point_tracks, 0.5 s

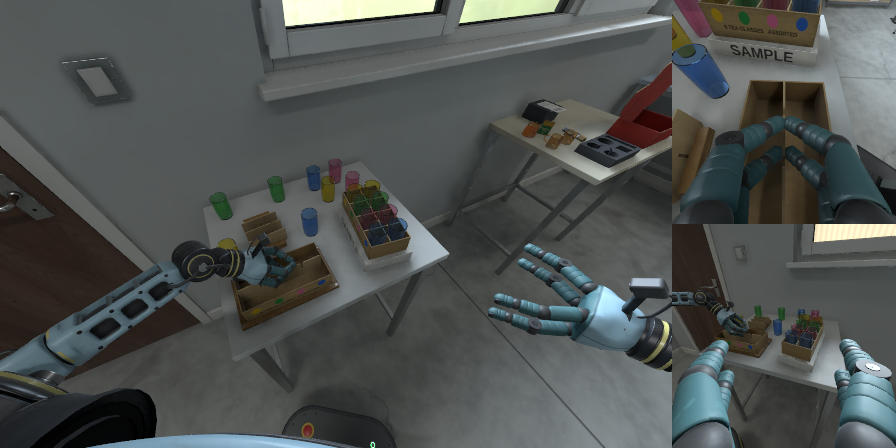R 297 93 402, -69 -37 62, 71 -52 48, 112, tips 19 -66 131, 19 66 131, -19 66 131, -19 -66 131. L -127 112 633, 64 19 74, 47 66 -58, 0, tips 19 7 131, 19 -7 131, -19 -8 131, -19 8 131. Base. Camera 628, 0 -66 -75
0: (619.1, 326.2, 0.327)
1: (500.3, 307.3, 0.371)
2: (529.2, 256.6, 0.434)
3: (0.019, -0.066, 0.131)
4: (0.019, 0.066, 0.131)
5: (-0.019, 0.066, 0.131)
6: (-0.019, -0.066, 0.131)
10: (242.7, 263.2, 0.544)
11: (287.0, 269.4, 0.627)
12: (284.3, 263.5, 0.639)
13: (0.019, 0.007, 0.131)
14: (0.019, -0.007, 0.131)
15: (-0.019, -0.008, 0.131)
16: (-0.019, 0.008, 0.131)
base: (0.000, 0.000, 0.000)

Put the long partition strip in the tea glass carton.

0: (619.2, 326.4, 0.327)
1: (500.4, 307.4, 0.371)
2: (529.3, 256.6, 0.433)
10: (243.7, 264.8, 0.554)
11: (287.5, 271.8, 0.635)
12: (285.0, 265.8, 0.647)
13: (0.019, 0.005, 0.130)
14: (0.019, -0.003, 0.130)
15: (-0.019, -0.004, 0.129)
16: (-0.019, 0.003, 0.129)
